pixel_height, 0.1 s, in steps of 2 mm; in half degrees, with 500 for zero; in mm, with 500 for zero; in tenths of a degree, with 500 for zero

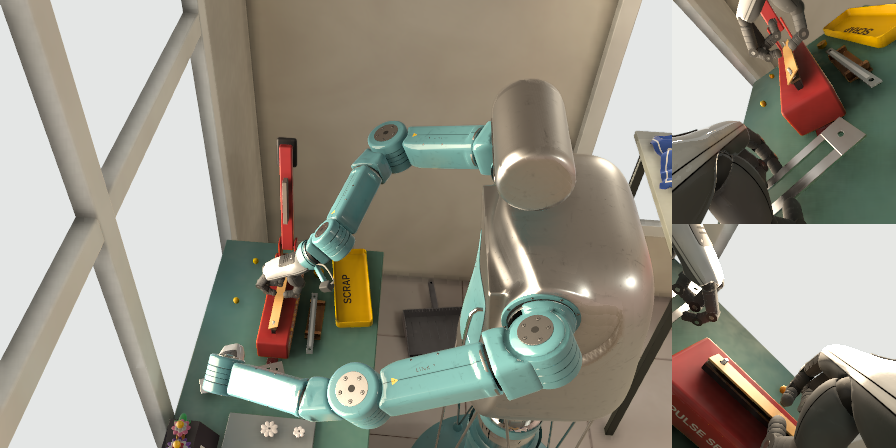R -126 1243 1031, -9 99 4, -99 -10 11, 6, tips 18 30 107, 18 59 107, 6 44 67. L -199 1306 849, 7 100 4, 23 2 -97, 18, tips 17 -24 106, 17 -69 108, 6 -45 63. Base. Camera 2119, 0 70 71, 100 0 0

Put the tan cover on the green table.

R278294438500500500498t500502498i500500500m500500500 L240379407500500500485t500494498i501508497m500500500 B500500500
